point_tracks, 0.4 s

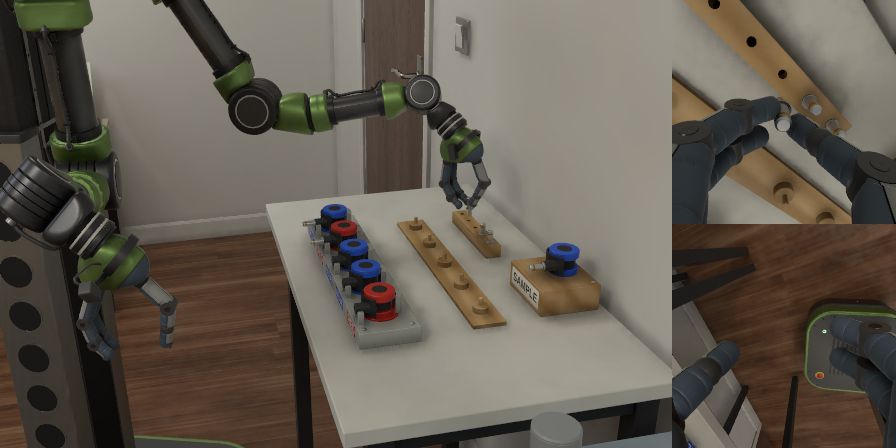R -269 157 1035, 17 91 37, -99 14 10, 62, tips 0 -40 146, 12 39 147, -12 39 146. L 274 -50 1588, 19 91 36, 79 8 -61, 7, tips 0 10 145, 12 -11 147, -12 -17 147. Base. Camera 1510, -3 -92 -39
0: (110.9, 259.9, 0.990)
1: (164.5, 335.9, 1.031)
2: (106.4, 343.3, 1.039)
3: (0.000, -0.040, 0.146)
4: (0.012, 0.039, 0.147)
5: (-0.012, 0.039, 0.146)
10: (460.0, 143.6, 1.545)
11: (473.3, 199.1, 1.580)
12: (461.8, 198.3, 1.596)
13: (0.000, 0.010, 0.145)
14: (0.012, -0.011, 0.147)
15: (-0.012, -0.017, 0.147)
base: (0.000, 0.000, 0.000)

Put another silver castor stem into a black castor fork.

0: (110.0, 260.1, 0.990)
1: (163.9, 336.1, 1.031)
2: (105.3, 343.5, 1.039)
4: (0.012, 0.040, 0.147)
10: (398.3, 156.1, 1.461)
11: (424.6, 203.1, 1.520)
12: (417.9, 200.6, 1.536)
13: (0.000, 0.005, 0.143)
14: (0.012, -0.002, 0.143)
15: (-0.012, -0.018, 0.147)
